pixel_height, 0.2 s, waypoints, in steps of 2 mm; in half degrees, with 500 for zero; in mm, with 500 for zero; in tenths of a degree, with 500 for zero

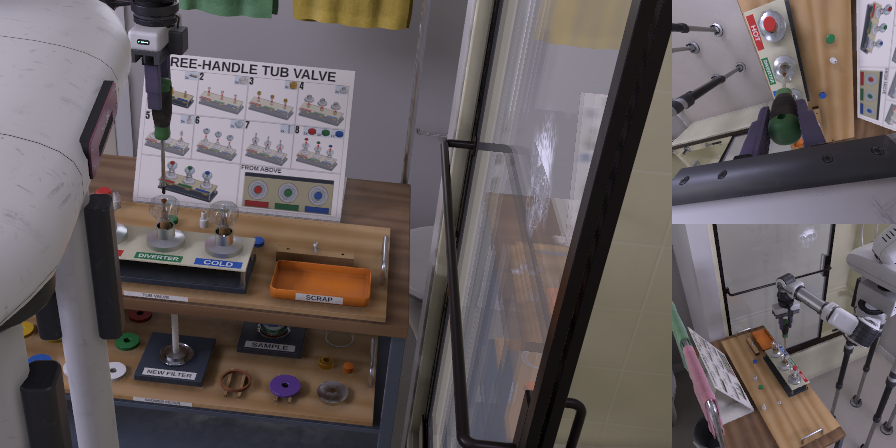R -242 522 1213, 0 100 -1, 14 1 99, 31. Base. Camera 1700, 3 52 85, 100 -7 0

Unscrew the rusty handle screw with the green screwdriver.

R158094590500497500491 B500500500
